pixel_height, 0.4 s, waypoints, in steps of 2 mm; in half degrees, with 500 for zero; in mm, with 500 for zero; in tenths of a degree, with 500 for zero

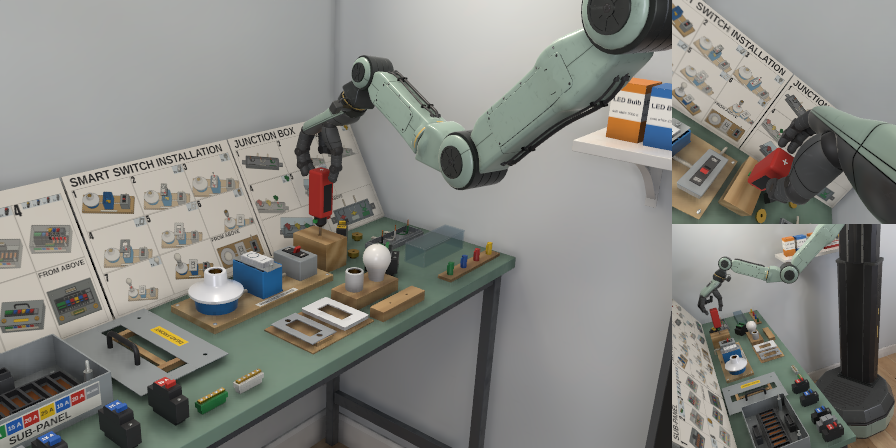R -25 494 1642, 0 100 -1, -73 0 68, 56, tips 20 20 149, 31 94 150, 8 95 150, -13 48 79. Base. Camera 1518, 1 35 94, 100 -2 0

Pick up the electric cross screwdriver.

R320185495500500500501t500498500i500499500m500498500r500500501 B500500500
